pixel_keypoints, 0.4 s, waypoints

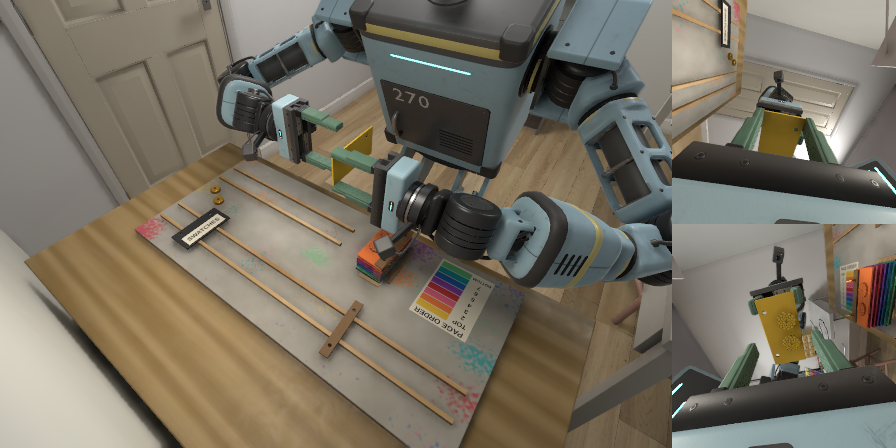R -2 -134 598, 80 42 -43, 2 69 72, 74. L 7 -83 548, -80 -42 42, -1 -70 -71, 55. Base. Camera 561, -2 -70 -72

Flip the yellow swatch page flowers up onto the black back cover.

R458362473510356470510427472 L570464500503394504504446497 B500500500
